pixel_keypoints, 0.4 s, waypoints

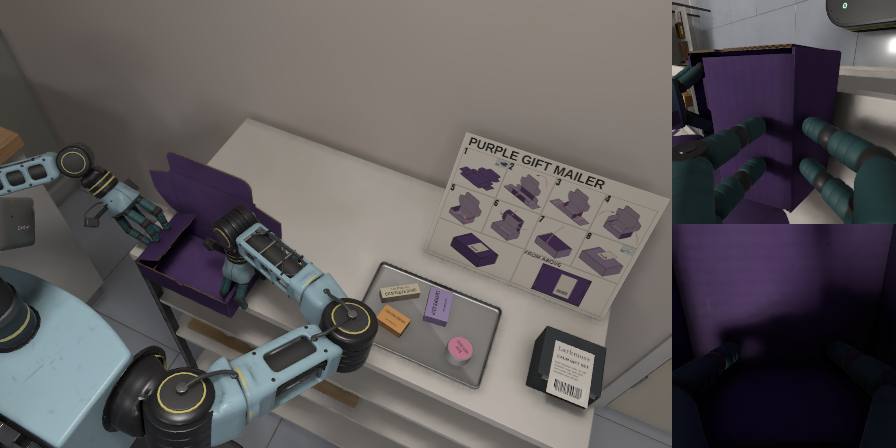R -199 140 1158, -4 60 80, 43 -71 56, 66, tips 19 -41 131, 19 41 131, -19 41 131, -19 -41 131. L -404 20 1160, 60 69 41, -67 16 72, 27, tips 19 22 131, 19 -22 131, -19 -23 131, -19 21 131. Base. Camera 1029, 3 -60 -80

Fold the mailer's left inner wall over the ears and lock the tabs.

R405550506399619504422572507t501498501i500500501m500500500 L295461485319518504330520516t500500501i500502500m500504499r500500500 B500501500
